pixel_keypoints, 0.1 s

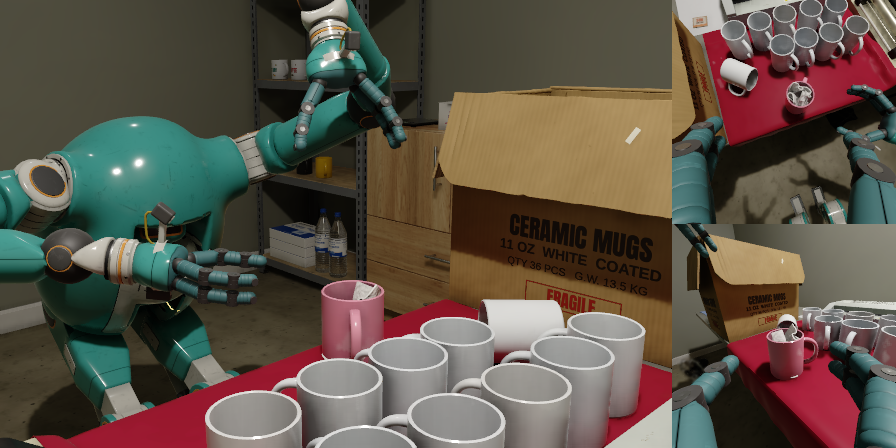R -111 65 887, 99 10 3, 0 24 -97, 99, tips 0 -59 146, 12 57 146, -12 57 146. L 20 -123 978, 18 95 -25, -94 9 -33, 126, tips 0 75 146, 12 -74 146, -12 -73 147. Camera 394, -1 -97 -24

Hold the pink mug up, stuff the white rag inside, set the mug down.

done
